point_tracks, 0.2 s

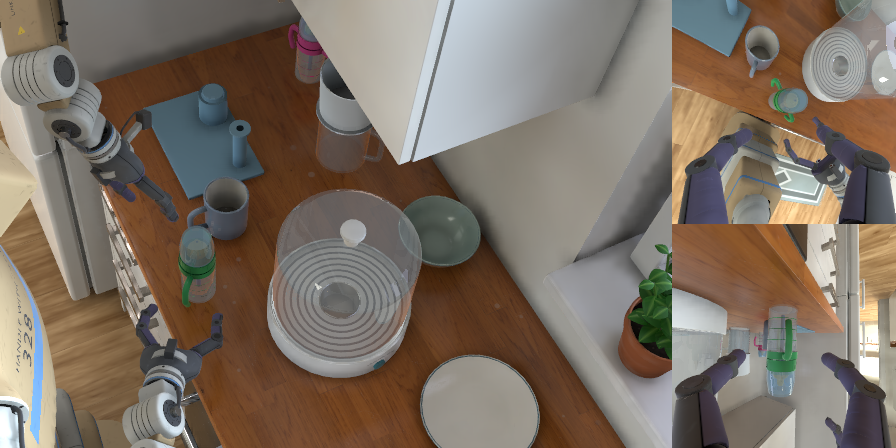R -245 149 1612, 6 -56 83, -99 -14 -2, 89, tips 0 -53 146, 0 52 147. L -287 -30 1528, 29 53 80, 80 33 -51, 75, tips 0 46 146, 0 -45 146. Base. Camera 1537, 9 -55 -83
0: (168.8, 365.2, 1.513)
1: (216.7, 319.4, 1.613)
2: (150.1, 310.3, 1.611)
3: (0.000, -0.053, 0.146)
4: (0.000, 0.052, 0.147)
10: (111.6, 158.0, 1.433)
11: (170.2, 213.4, 1.504)
12: (127.0, 193.6, 1.552)
13: (0.000, 0.046, 0.146)
14: (0.000, -0.045, 0.146)
base: (0.000, 0.000, 0.000)

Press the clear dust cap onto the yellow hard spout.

done
